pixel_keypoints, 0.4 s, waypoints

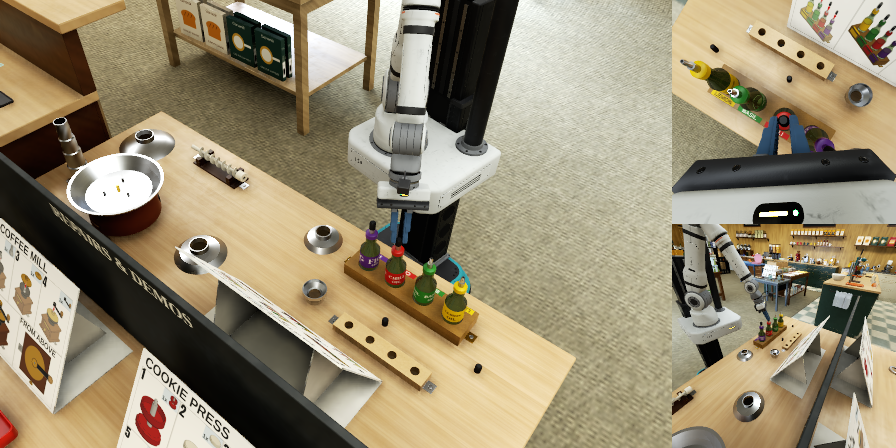R 141 29 1237, -4 93 37, -100 -6 3, 14. Camera 1086, 2 -70 -72

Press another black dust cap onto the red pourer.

R566441503565518504557517503
